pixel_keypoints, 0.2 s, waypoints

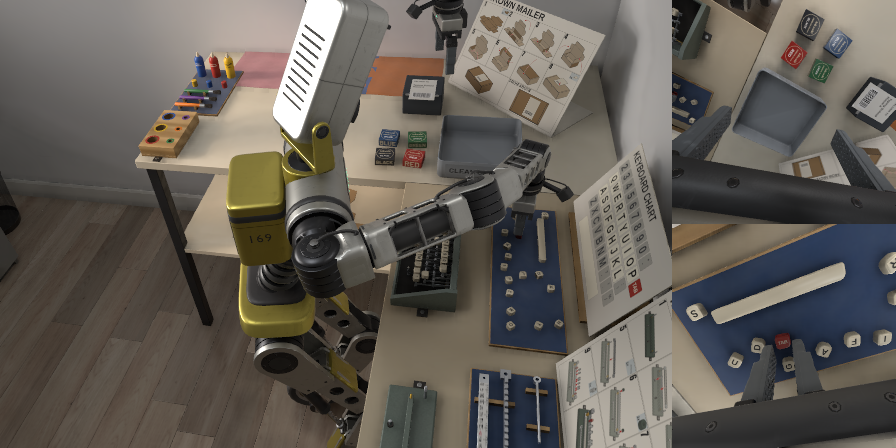R 435 5 1427, 7 72 69, -31 67 -67, 20. L 265 -408 1468, 7 72 69, -7 -68 73, 110. Base. Camera 1051, -7 -72 -69

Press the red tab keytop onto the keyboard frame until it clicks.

R688450506682499506679516506 L610179500 B500500500
